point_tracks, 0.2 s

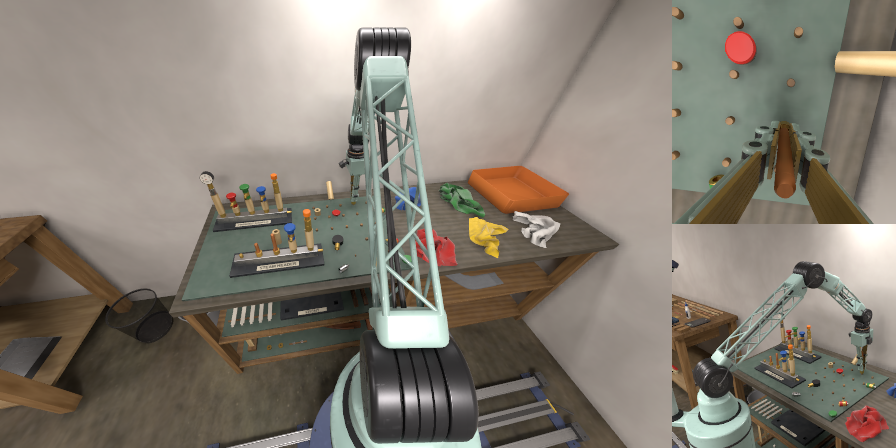R 98 -150 1226, 0 75 67, -17 -66 74, 13. Base. Head -45 41. Camera 766, 0 -75 -66
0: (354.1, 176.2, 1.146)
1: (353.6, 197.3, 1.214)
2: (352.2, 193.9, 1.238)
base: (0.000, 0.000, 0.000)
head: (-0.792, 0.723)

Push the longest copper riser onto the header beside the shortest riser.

0: (352.6, 172.1, 1.122)
1: (351.9, 193.3, 1.193)
2: (351.1, 191.2, 1.208)
